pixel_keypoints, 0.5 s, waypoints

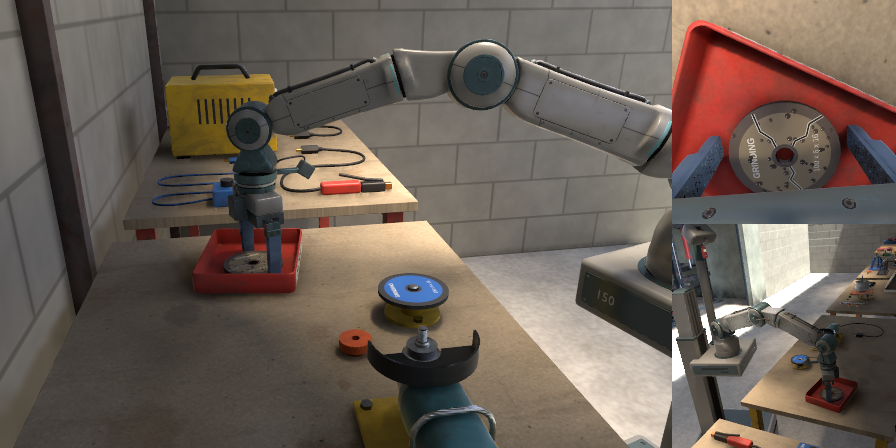R -128 55 982, 1 93 35, 48 31 -82, 110. Camera 424, -1 -93 -36

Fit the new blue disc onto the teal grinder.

R440391449424483449465516453
